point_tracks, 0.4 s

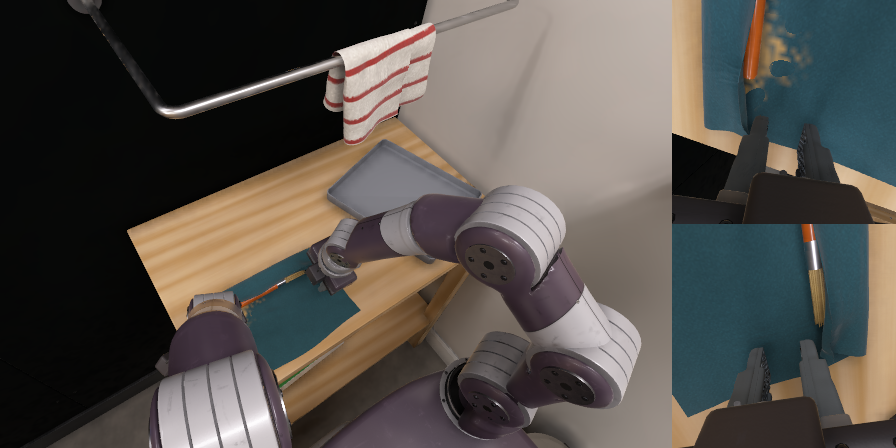R -32 113 847, -24 37 90, -51 -84 21, 27. L -219 206 758, -24 35 90, 50 84 -20, 27. Base. Camera 785, 8 -59 -80
0: (333.5, 260.9, 0.740)
1: (325.4, 287.0, 0.842)
2: (314.1, 267.5, 0.852)
10: (216.3, 325.3, 0.649)
11: (223.5, 344.6, 0.753)
12: (212.5, 322.3, 0.763)
base: (0.000, 0.000, 0.000)

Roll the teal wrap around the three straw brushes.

0: (346.1, 276.7, 0.714)
1: (346.2, 314.8, 0.801)
2: (331.9, 294.2, 0.823)
10: (225.4, 343.5, 0.624)
11: (240.6, 377.7, 0.712)
12: (227.5, 352.1, 0.734)
